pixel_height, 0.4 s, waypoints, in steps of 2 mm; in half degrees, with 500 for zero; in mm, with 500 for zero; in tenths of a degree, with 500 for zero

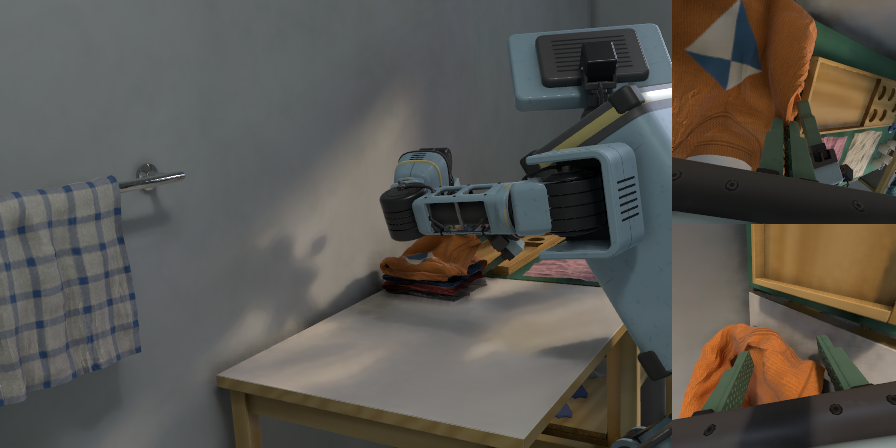R 326 475 1936, -68 63 38, 65 75 -9, 69. L 256 374 1868, 21 85 49, 50 -52 69, 4. Base. Camera 1280, -1 18 98, 100 7 0

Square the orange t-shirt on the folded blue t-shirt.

R470258402 L448226454501500499499 B500500500
